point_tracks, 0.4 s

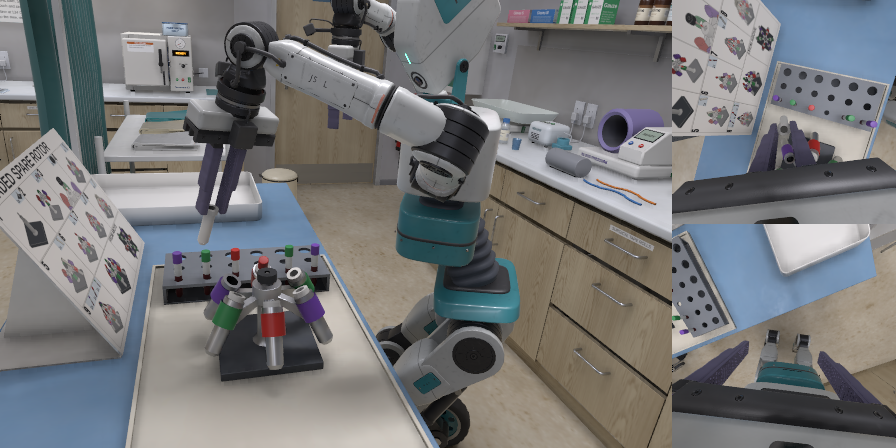R 12 -251 1189, -6 93 37, 26 -34 90, 128. L -199 -31 801, -33 83 45, 76 -6 65, 22. Base. Camera 486, 6 -93 -37
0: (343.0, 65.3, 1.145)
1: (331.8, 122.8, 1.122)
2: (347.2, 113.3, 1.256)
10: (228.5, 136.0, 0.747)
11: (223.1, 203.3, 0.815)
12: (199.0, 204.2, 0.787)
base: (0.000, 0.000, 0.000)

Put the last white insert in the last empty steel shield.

0: (343.1, 65.3, 1.145)
1: (331.7, 122.8, 1.123)
2: (347.2, 113.4, 1.256)
10: (264.1, 147.7, 0.702)
11: (239.3, 213.7, 0.764)
12: (228.5, 214.2, 0.749)
